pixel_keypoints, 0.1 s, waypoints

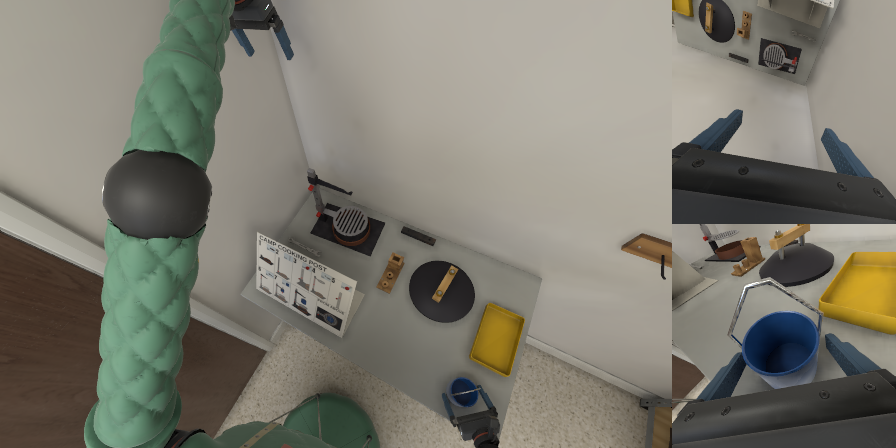R 415 557 993, -11 -48 87, 97 -22 0, 110. L -165 -421 740, 26 39 89, -88 -28 38, 110. Base. Camera 1222, -11 -50 -86

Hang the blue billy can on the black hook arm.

R643807505604755505643743505 L406166499 B500500500
